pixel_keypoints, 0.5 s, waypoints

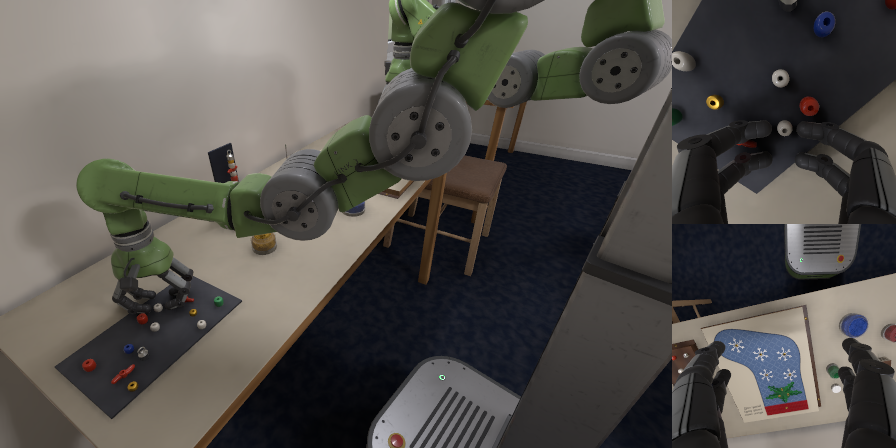R 173 -287 946, 2 83 55, -67 42 -61, 126, tips 18 -74 147, 18 74 147, -18 74 147, -18 -74 147. L -335 153 673, 2 83 55, -98 12 -15, 24, tips 18 20 131, 18 -20 131, -18 -20 131, -18 20 131. Base. Camera 495, -2 -83 -55

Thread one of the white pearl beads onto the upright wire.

R566269500 L306544500318619502334616499t500493500i500509500m500509500r500491500
